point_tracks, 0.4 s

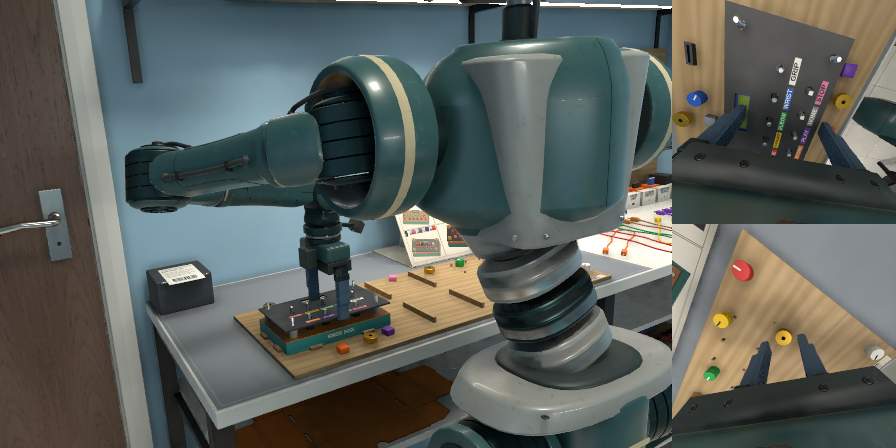R 450 52 1352, 5 97 24, 97 1 -25, 38. L -15 147 1026, 6 97 22, 49 16 -86, 101. Base. Camera 448, -6 -97 -24
0: (521.5, 195.9, 1.322)
1: (507.6, 244.1, 1.359)
2: (532.6, 244.5, 1.344)
10: (322.6, 239.8, 1.000)
11: (343.6, 312.5, 0.974)
12: (312.1, 293.9, 1.078)
base: (0.000, 0.000, 0.000)

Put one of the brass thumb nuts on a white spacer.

0: (521.4, 196.0, 1.322)
1: (507.6, 244.1, 1.359)
2: (532.6, 244.6, 1.344)
10: (324.3, 227.2, 0.990)
11: (342.9, 297.8, 0.977)
12: (315.7, 284.8, 1.055)
